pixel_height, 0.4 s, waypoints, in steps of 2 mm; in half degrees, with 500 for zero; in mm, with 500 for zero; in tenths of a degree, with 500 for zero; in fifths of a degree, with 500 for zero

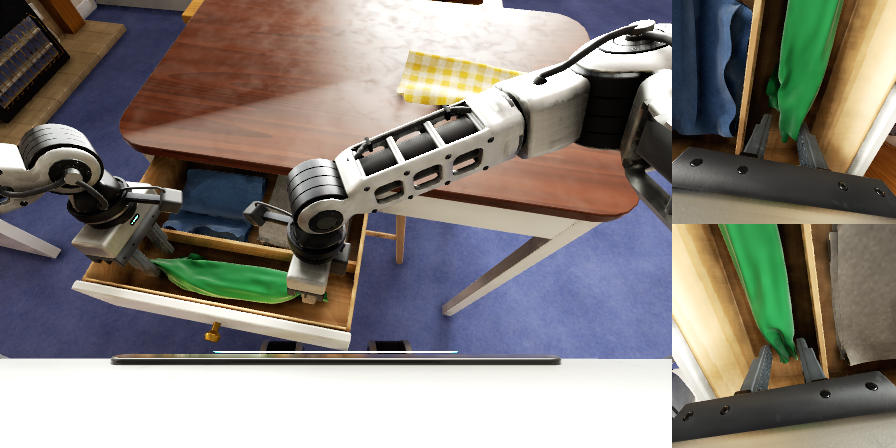R -37 471 143, -9 99 -14, 17 16 97, 34. L -291 469 186, 4 99 -17, -17 -16 -97, 34. Base. Head 0 62. Camera 1186, 0 88 47, 100 0 0

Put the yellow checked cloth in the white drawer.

R320253406507500501500 L123222406505500497500 B500500500 E500499
